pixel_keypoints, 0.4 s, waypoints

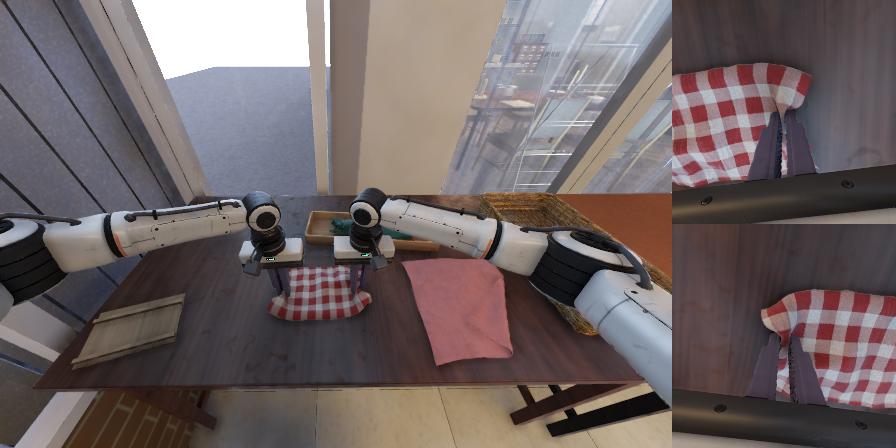R 58 166 594, -2 76 64, -100 1 -5, 12. L -135 175 586, 2 77 64, -100 5 -3, 6. Base. Head 0 40. Camera 538, 0 -77 -64

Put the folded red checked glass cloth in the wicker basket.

R532467295531534323521534324 L423472291432540321441539321 B500500500 E500499
